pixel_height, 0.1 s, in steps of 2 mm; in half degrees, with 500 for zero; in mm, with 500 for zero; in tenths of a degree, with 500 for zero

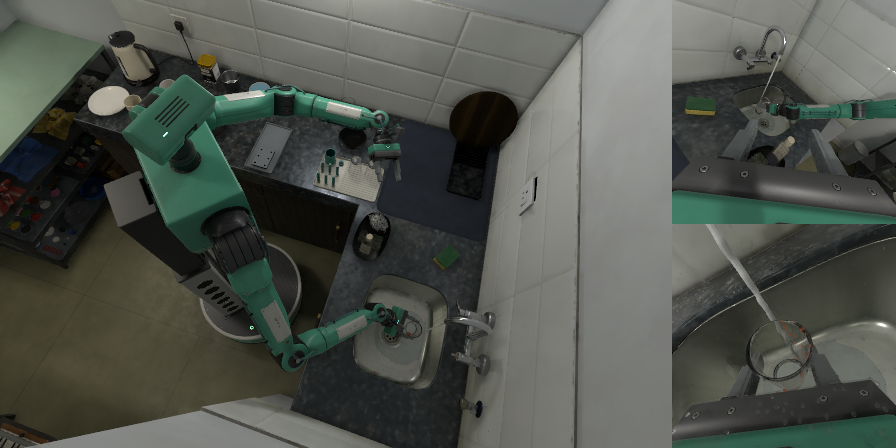R 367 1429 205, 82 53 -22, -38 22 -90, 59. L 233 1049 679, 17 34 -92, -91 -30 -28, 68. Base. Camera 2223, 3 91 42, 100 -4 0

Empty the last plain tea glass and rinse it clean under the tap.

R421331395498498501490 L388177587 B500500500
